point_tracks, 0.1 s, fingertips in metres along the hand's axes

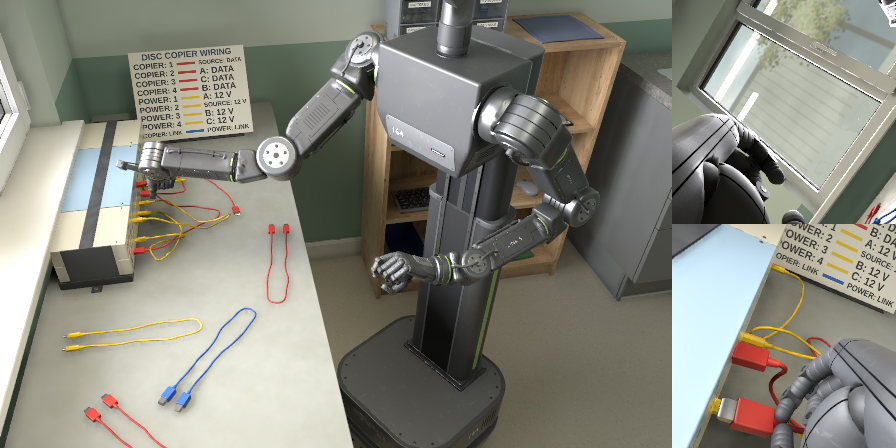R -478 -76 1567, -29 76 58, 5 -59 80, 0, tips 12 31 91, 17 43 92, 5 37 56, -8 35 49, -18 34 45. L 85 123 1225, -80 59 4, 54 70 47, 13, tips 14 -22 91, 14 -57 91, 5 -37 62, -9 -34 56, -18 -33 50. Base. Camera 1783, 1 -79 -62
0: (158.4, 156.1, 1.498)
1: (151.7, 196.1, 1.559)
2: (154.0, 191.9, 1.575)
3 thumb: (0.012, 0.031, 0.091)
4 index: (0.017, 0.043, 0.092)
5 middle: (0.005, 0.037, 0.056)
6 ring: (-0.008, 0.035, 0.049)
7 little: (-0.018, 0.034, 0.045)
10: (423.9, 248.2, 1.220)
11: (380.5, 288.0, 1.232)
12: (372.4, 277.6, 1.217)
13 thumb: (0.014, -0.022, 0.091)
14 index: (0.014, -0.057, 0.091)
15 middle: (0.005, -0.037, 0.062)
16 ring: (-0.009, -0.034, 0.056)
17 little: (-0.018, -0.033, 0.050)
base: (0.000, 0.000, 0.000)

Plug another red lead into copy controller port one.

0: (158.3, 156.4, 1.500)
1: (151.7, 196.5, 1.561)
2: (154.1, 192.3, 1.577)
3 thumb: (0.016, 0.039, 0.087)
4 index: (0.018, 0.035, 0.087)
5 middle: (0.005, 0.038, 0.055)
6 ring: (-0.009, 0.036, 0.048)
7 little: (-0.018, 0.034, 0.044)
10: (423.9, 248.3, 1.220)
11: (380.5, 288.1, 1.232)
12: (372.4, 277.6, 1.217)
13 thumb: (0.014, -0.021, 0.090)
